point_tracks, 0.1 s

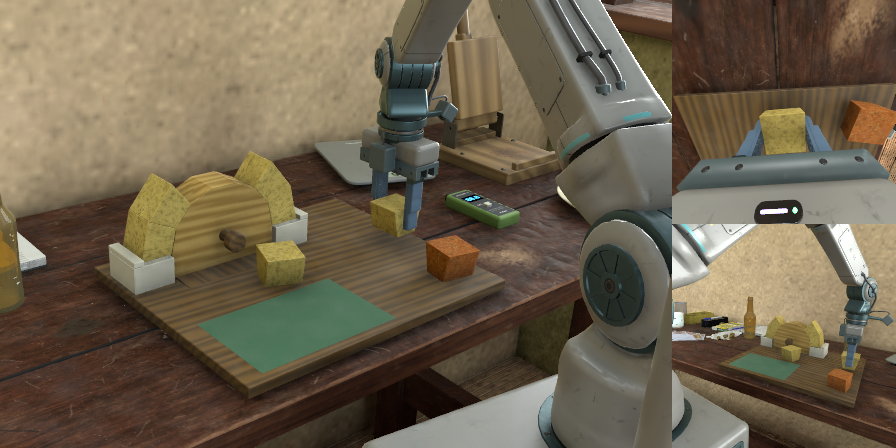R 85 -14 1298, -4 92 40, 68 32 -66, 51. Camera 569, 5 -91 -40
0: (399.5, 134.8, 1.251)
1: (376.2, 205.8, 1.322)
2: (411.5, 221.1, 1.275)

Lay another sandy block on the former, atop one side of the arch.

0: (398.2, 107.2, 1.235)
1: (375.0, 181.7, 1.302)
2: (406.7, 194.7, 1.260)
